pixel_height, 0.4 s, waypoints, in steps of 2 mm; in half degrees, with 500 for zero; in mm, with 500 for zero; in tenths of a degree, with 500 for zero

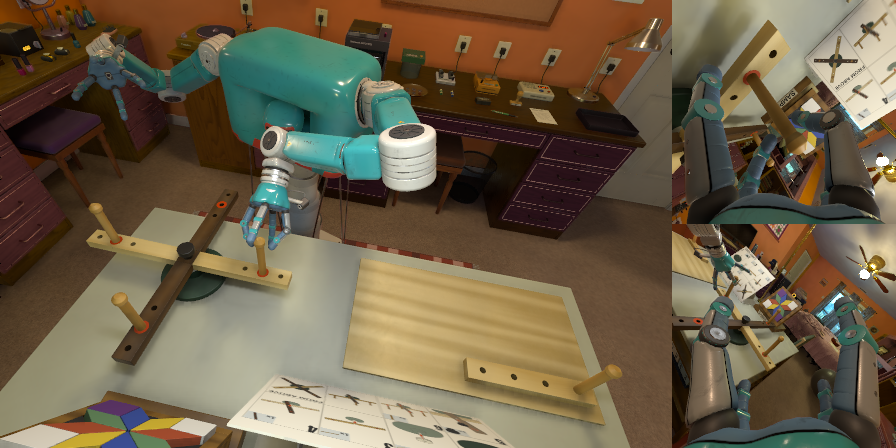R -518 396 785, 43 7 -90, -90 8 -43, 126, tips 0 -73 123, 72 0 123, 0 72 123, -72 0 123. L -112 543 450, -13 64 -76, 99 1 -16, 27, tips 0 20 122, 82 0 119, 0 -21 122, -88 0 115. Base. Camera 1510, 6 72 69, 100 -8 0

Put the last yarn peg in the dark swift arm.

R109089557 L268215515499499499505t500502500i513500491m500498501r492500494 B500500500
